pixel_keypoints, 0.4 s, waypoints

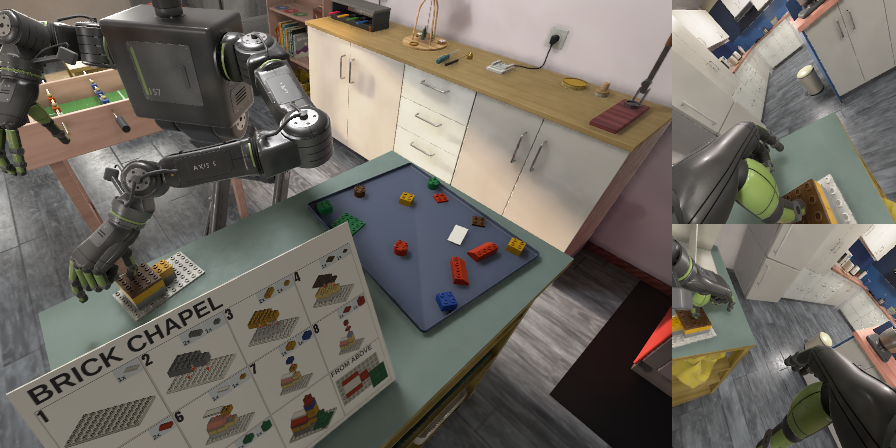R -598 -143 729, -1 73 69, -22 67 -71, 96, tips 15 -12 123, 21 106 124, 4 106 125, -13 107 122, -28 104 102. L -432 114 678, -12 81 58, 62 -39 68, 47, tips 14 -5 124, 15 -91 126, 7 -43 74, -10 -40 66, -21 -39 60. Base. Camera 626, 1 -73 -69

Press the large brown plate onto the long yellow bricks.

R170309498228373498183418498 L248511489286574492244603484t503502501m500500500r500501499l501500499 B500500500
